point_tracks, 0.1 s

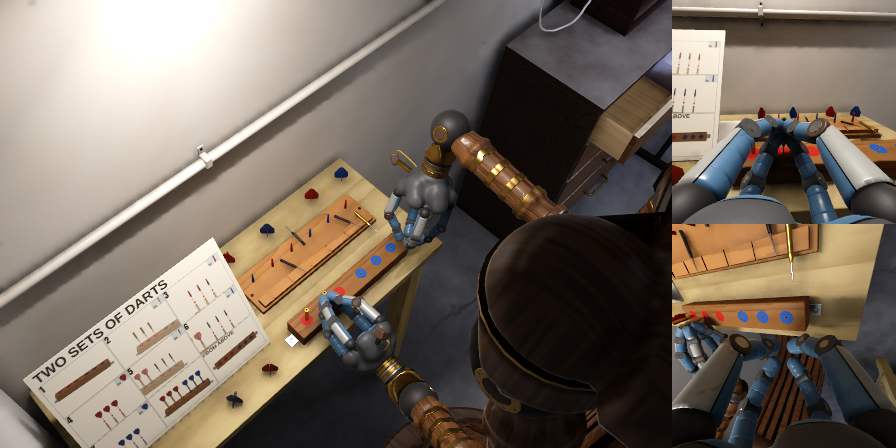R 166 28 1563, -23 78 59, 97 23 7, 22, tips 0 -21 179, 20 0 179, 0 20 179, -20 0 179. L -15 168 1493, -65 -69 30, 60 -72 -35, 1, tips 0 10 179, 11 0 180, 1 -11 179, -11 0 179. Base. Camera 1431, 3 -54 -84
0: (424.6, 193.0, 1.493)
1: (399.6, 233.4, 1.562)
2: (417.3, 237.6, 1.565)
3: (0.000, -0.021, 0.179)
4: (0.020, 0.000, 0.179)
5: (0.000, 0.020, 0.179)
6: (-0.020, 0.000, 0.179)
10: (365.1, 342.0, 1.457)
11: (331.1, 297.2, 1.490)
12: (325.3, 303.9, 1.497)
13: (0.000, 0.010, 0.179)
14: (0.011, 0.000, 0.180)
15: (0.001, -0.011, 0.179)
16: (-0.011, 0.000, 0.179)
base: (0.000, 0.000, 0.000)

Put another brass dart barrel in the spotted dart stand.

0: (424.5, 193.0, 1.493)
1: (399.6, 233.4, 1.562)
2: (417.1, 237.6, 1.565)
3: (0.000, -0.020, 0.179)
5: (0.000, 0.021, 0.179)
10: (364.9, 343.0, 1.461)
11: (330.9, 298.5, 1.495)
12: (325.4, 304.8, 1.502)
13: (0.000, 0.001, 0.174)
14: (-0.004, 0.000, 0.171)
15: (0.000, 0.002, 0.171)
16: (0.003, 0.000, 0.171)
